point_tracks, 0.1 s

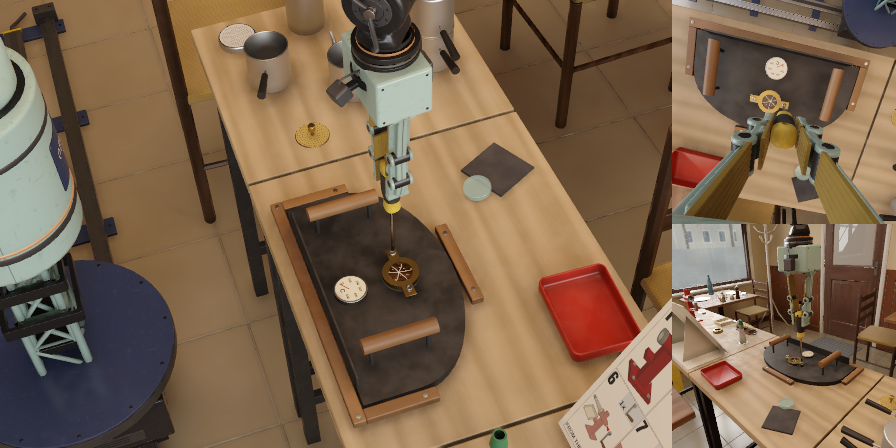R 79 -72 1618, 6 64 76, -38 -69 61, 31. Camera 1411, -6 -64 -76
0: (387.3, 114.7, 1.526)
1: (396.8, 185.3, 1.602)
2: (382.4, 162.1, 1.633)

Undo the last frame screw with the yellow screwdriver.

0: (386.4, 117.7, 1.531)
1: (394.3, 185.4, 1.610)
2: (383.1, 167.2, 1.635)
